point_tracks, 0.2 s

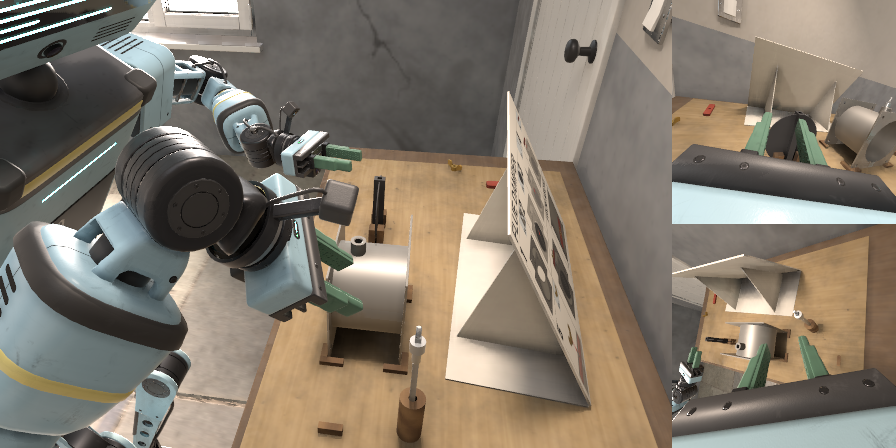R 7 57 524, 56 39 73, 17 81 -56, 41. L 28 -121 1018, 88 19 -43, -46 53 -71, 34. Base. Camera 637, -1 -81 -59
0: (261.4, 234.6, 0.437)
1: (337.1, 255.0, 0.541)
2: (347.9, 308.9, 0.507)
10: (295.6, 150.7, 1.069)
11: (343.1, 165.7, 0.999)
12: (355.6, 153.1, 1.038)
base: (0.000, 0.000, 0.000)

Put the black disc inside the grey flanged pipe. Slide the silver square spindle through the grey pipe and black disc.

0: (295.5, 218.3, 0.460)
1: (359.0, 259.7, 0.560)
2: (364.8, 309.4, 0.520)
10: (286.9, 164.3, 1.055)
11: (339.7, 179.3, 0.998)
12: (349.0, 165.6, 1.039)
